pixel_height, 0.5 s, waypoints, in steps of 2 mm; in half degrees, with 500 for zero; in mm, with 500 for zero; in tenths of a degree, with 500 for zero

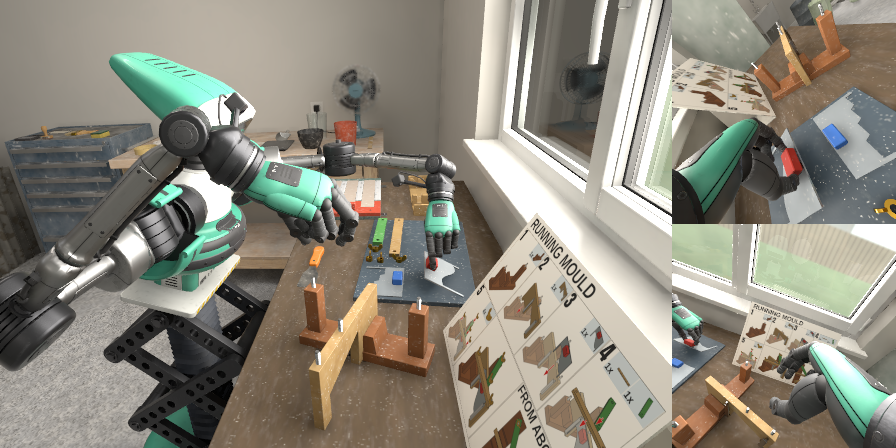R -33 246 529, 18 93 32, 97 -13 -18, 36, tips 15 21 124, 24 72 125, 6 72 126, -10 41 66, -22 39 60. L 203 490 884, 1 100 -2, 20 2 98, 23, tips 16 -20 125, 15 -72 125, 6 -44 69, -10 -41 61, -21 -40 55. Base. Camera 1413, -2 40 92, 100 6 0

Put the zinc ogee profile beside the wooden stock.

R321234584t500500500i500500500m501500500r500500501l500500500 L441252470500500498485t499495499i500505500m500500500r500500500l500500501 B500500500
